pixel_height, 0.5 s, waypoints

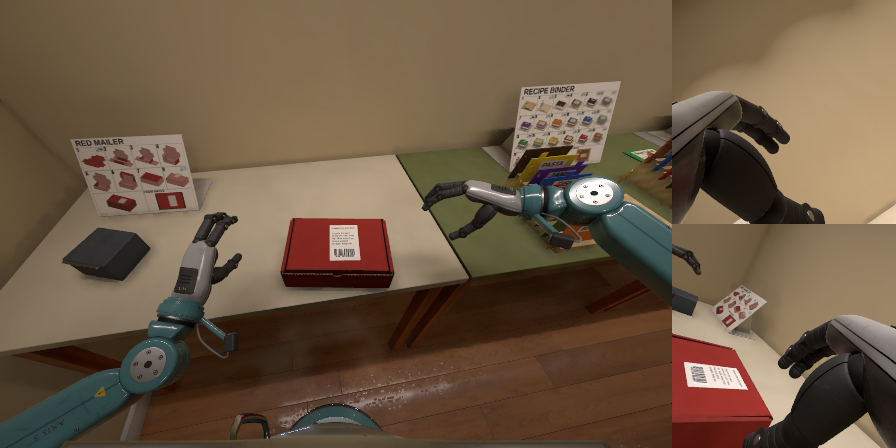R 227 369 345, -57 82 6, -66 -50 56, 70, tips 15 4 125, 21 89 126, 4 89 126. L -208 375 294, 18 42 89, 0 90 -43, 70, tips 15 -4 125, 21 -89 125, 4 -89 125. Base. Head 0 48. Camera 567, 0 74 67, 100 0 0

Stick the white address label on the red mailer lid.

done
